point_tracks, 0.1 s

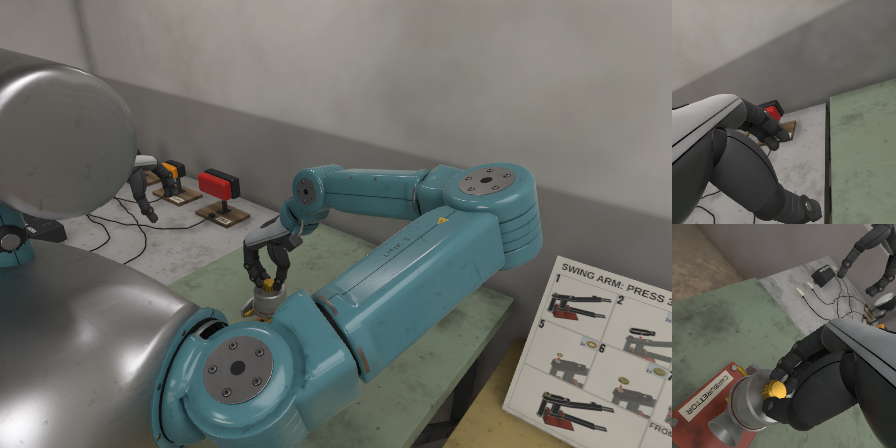R -118 101 841, 1 88 47, -87 -23 44, 15, tips 14 31 124, 22 62 125, 3 60 125. L -350 -42 963, 29 77 57, -17 62 -76, 70, tips 16 -4 124, 22 -89 125, 4 -89 125. Base. Camera 1460, 1 -88 -47
0: (262.8, 220.0, 0.785)
1: (276.2, 283.3, 0.833)
2: (259.9, 277.6, 0.849)
3: (0.014, 0.031, 0.124)
4: (0.022, 0.062, 0.125)
5: (0.003, 0.060, 0.125)
10: (129.3, 150.8, 0.895)
11: (150.8, 215.6, 0.929)
12: (170.7, 189.1, 0.997)
13: (0.016, -0.004, 0.124)
14: (0.022, -0.089, 0.125)
15: (0.004, -0.089, 0.125)
base: (0.000, 0.000, 0.000)

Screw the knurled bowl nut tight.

0: (262.7, 220.4, 0.784)
1: (271.0, 283.2, 0.834)
2: (264.2, 278.2, 0.848)
3: (0.017, 0.048, 0.118)
4: (0.020, 0.049, 0.120)
5: (0.004, 0.055, 0.123)
10: (129.4, 151.1, 0.895)
11: (150.8, 215.8, 0.929)
12: (170.7, 189.4, 0.998)
13: (0.016, -0.003, 0.124)
15: (0.004, -0.090, 0.125)
